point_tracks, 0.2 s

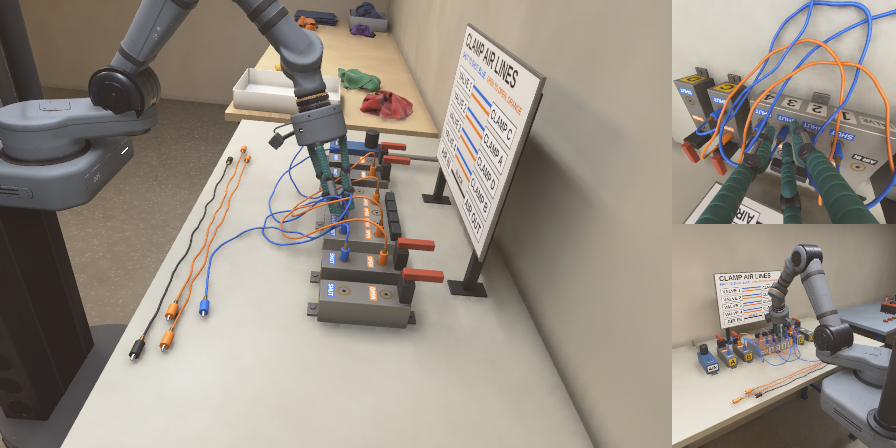R 8 -36 907, 25 93 27, -73 -1 69, 28. Base. Camera 1362, 10 -83 -54
0: (324.3, 147.8, 0.875)
1: (348.0, 205.2, 0.891)
2: (330.7, 205.6, 0.924)
base: (0.000, 0.000, 0.000)

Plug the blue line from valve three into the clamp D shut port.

0: (323.6, 137.4, 0.866)
1: (347.4, 195.6, 0.882)
2: (329.9, 196.4, 0.915)
